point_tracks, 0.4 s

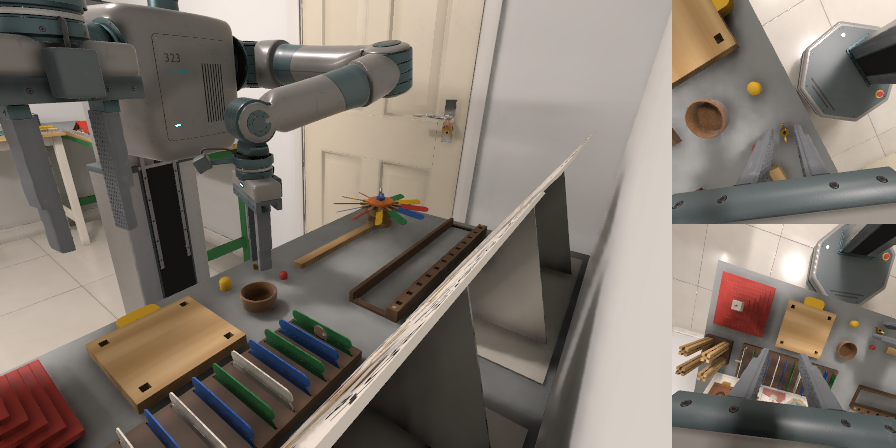R -239 3 353, -1 92 39, 49 -33 80, 50. L -146 67 691, -1 92 39, -52 -34 78, 34. Base. Camera 356, 2 -92 -39
0: (58.9, 97.4, 0.307)
1: (53.9, 238.4, 0.325)
2: (127.4, 214.6, 0.381)
10: (255.5, 199.0, 0.644)
11: (255.2, 252.0, 0.712)
12: (265.0, 263.6, 0.669)
base: (0.000, 0.000, 0.000)

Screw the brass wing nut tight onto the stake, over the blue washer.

0: (59.1, 97.2, 0.307)
1: (54.0, 238.3, 0.325)
2: (127.6, 214.5, 0.381)
10: (256.0, 204.4, 0.648)
11: (258.6, 260.1, 0.703)
12: (262.2, 264.5, 0.687)
